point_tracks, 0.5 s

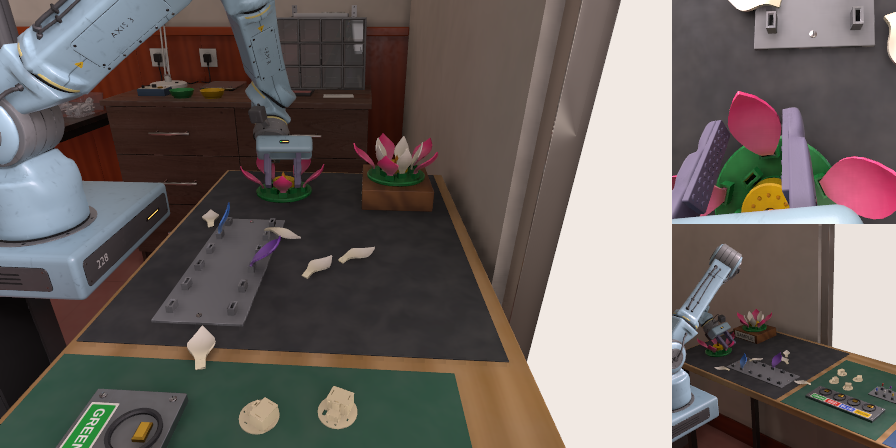R -120 -81 793, 6 94 -33, -99 2 -11, 42. Camera 324, 0 -90 -44
0: (270.3, 124.0, 0.833)
1: (287.4, 179.5, 0.797)
2: (253.8, 179.7, 0.790)

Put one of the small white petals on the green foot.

0: (269.5, 119.2, 0.828)
1: (286.8, 174.7, 0.792)
2: (252.8, 175.0, 0.785)
